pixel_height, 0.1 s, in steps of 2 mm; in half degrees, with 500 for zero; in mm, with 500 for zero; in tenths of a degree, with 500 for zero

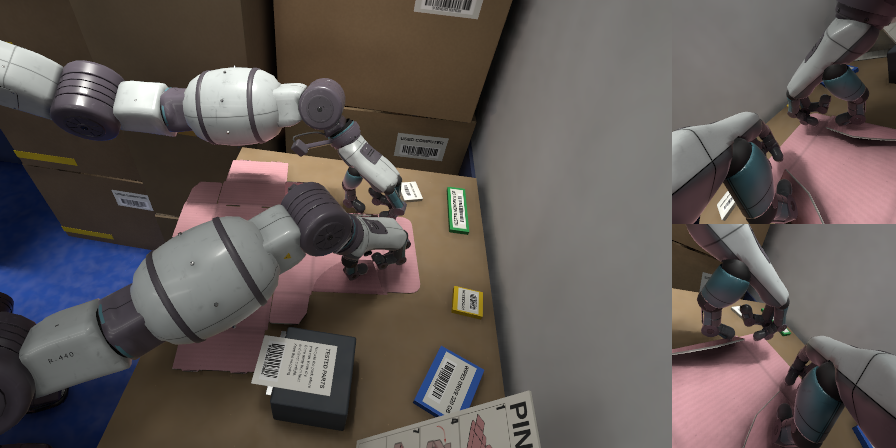R 110 647 481, 8 100 4, 92 -9 38, 17, tips 22 31 134, 26 84 135, 9 54 93. L 111 633 609, 9 99 -6, -90 11 43, 18, tips 23 -31 134, 26 -83 136, 9 -54 93. Base. Camera 1415, 4 74 67, 100 -5 0

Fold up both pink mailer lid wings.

R377259404500497500499t501500500i500500500m500500500 L366186417500504500499t501499499i500500500m500500501 B500500500
